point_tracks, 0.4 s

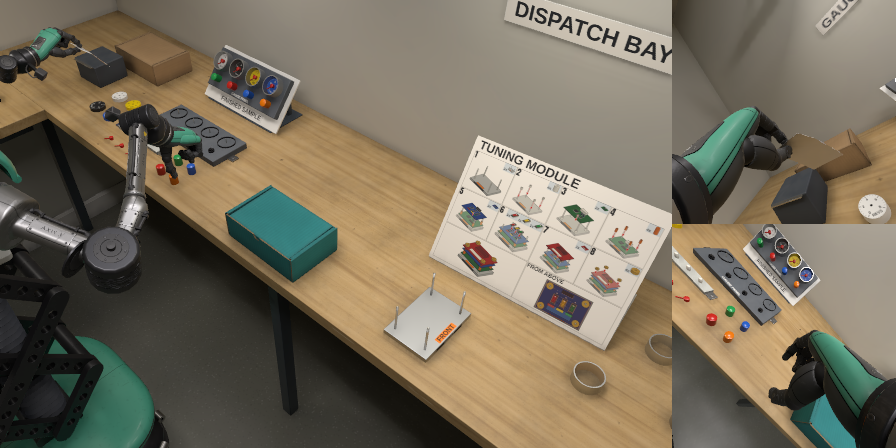R -369 -140 1423, 1 73 68, 47 -61 64, 32, tips 15 15 124, 15 79 125, 6 44 74, -10 40 66, -22 39 60. L -777 -529 1774, 43 -6 90, -31 93 21, 0, tips 16 -44 123, 16 -55 125, 7 -45 63, -10 -41 56, -22 -41 51. Base. Camera 1886, 0 -73 -68
0: (172.3, 122.7, 1.341)
1: (175.1, 170.7, 1.406)
2: (188.7, 159.0, 1.440)
3: (0.015, 0.015, 0.124)
4: (0.015, 0.079, 0.125)
5: (0.006, 0.044, 0.074)
6: (-0.010, 0.040, 0.066)
7: (-0.022, 0.039, 0.060)
10: (41.2, 38.1, 1.666)
11: (75.5, 50.2, 1.776)
12: (76.9, 43.6, 1.772)
13: (0.016, -0.044, 0.123)
14: (0.016, -0.055, 0.125)
15: (0.007, -0.045, 0.063)
16: (-0.010, -0.041, 0.056)
17: (-0.022, -0.041, 0.051)
base: (0.000, 0.000, 0.000)

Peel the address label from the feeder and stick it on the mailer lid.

0: (172.4, 122.6, 1.341)
1: (175.2, 170.7, 1.406)
2: (188.8, 159.0, 1.440)
3: (0.015, 0.014, 0.124)
5: (0.006, 0.043, 0.075)
6: (-0.010, 0.040, 0.067)
7: (-0.021, 0.039, 0.060)
10: (47.9, 47.4, 1.592)
11: (86.9, 63.1, 1.694)
12: (89.2, 56.5, 1.690)
13: (0.016, -0.052, 0.120)
14: (0.018, -0.045, 0.121)
16: (-0.010, -0.043, 0.055)
17: (-0.021, -0.041, 0.052)
